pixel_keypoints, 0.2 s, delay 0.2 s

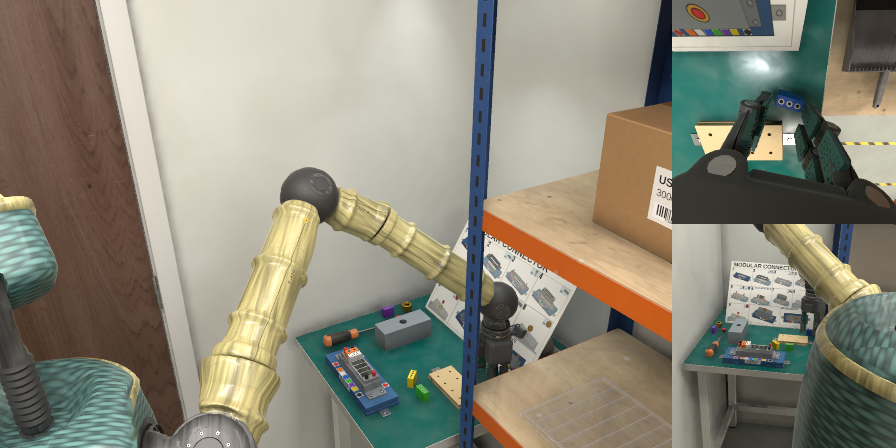R 366 377 1419, 5 90 43, 14 42 -90, 42. Camera 1009, -6 -90 -43

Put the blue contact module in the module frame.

R656677501648726501658752501
